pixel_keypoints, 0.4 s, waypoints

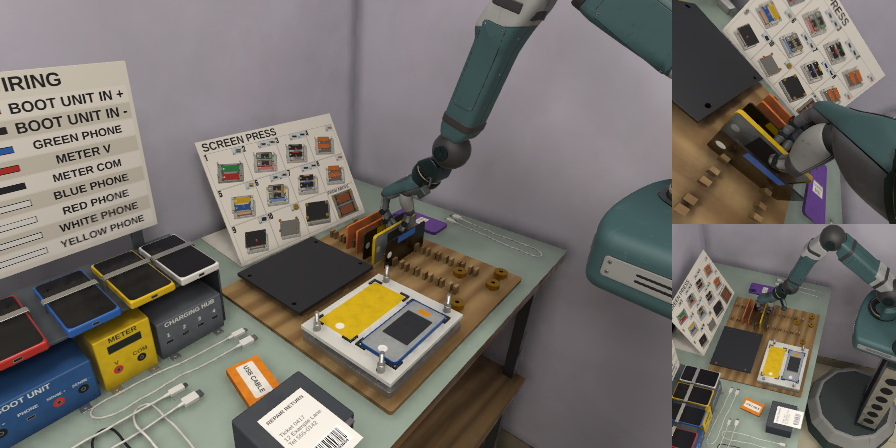R 143 1 1037, 4 86 51, -74 -32 59, 14, tips 15 32 124, 24 61 126, 6 61 125. Base. Camera 563, 1 -89 -46

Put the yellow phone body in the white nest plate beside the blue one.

R561430501563502504555498497t500505500i500492500m500493500
